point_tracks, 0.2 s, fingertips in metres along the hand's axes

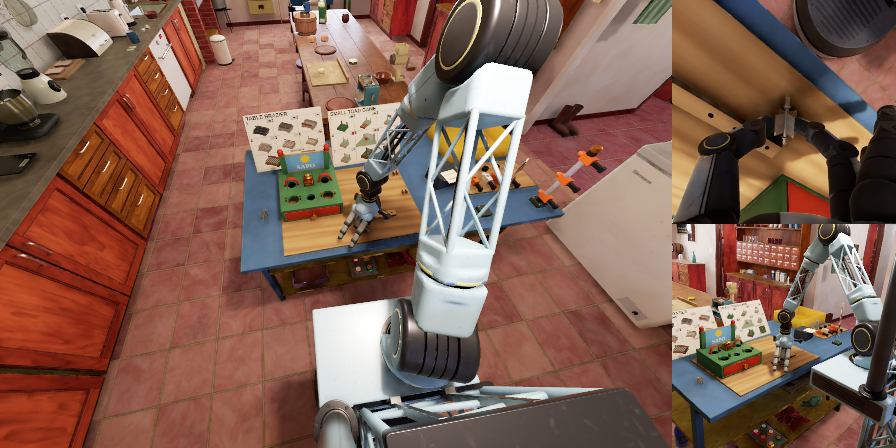R 124 4 994, 1 58 82, -70 59 -41, 19, tips 0 -24 176, 30 120 161, 0 19 177, -30 121 160. Base. Camera 860, 0 -57 -82
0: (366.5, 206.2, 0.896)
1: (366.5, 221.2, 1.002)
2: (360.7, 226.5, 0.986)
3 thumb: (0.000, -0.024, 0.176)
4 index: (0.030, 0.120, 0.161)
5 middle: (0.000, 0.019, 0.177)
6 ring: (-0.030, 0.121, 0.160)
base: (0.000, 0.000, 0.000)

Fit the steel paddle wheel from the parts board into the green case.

0: (366.2, 201.4, 0.877)
1: (365.0, 218.1, 0.980)
2: (361.7, 221.5, 0.970)
3 thumb: (0.000, -0.020, 0.175)
4 index: (0.030, 0.113, 0.166)
5 middle: (0.000, 0.015, 0.176)
6 ring: (-0.030, 0.113, 0.166)
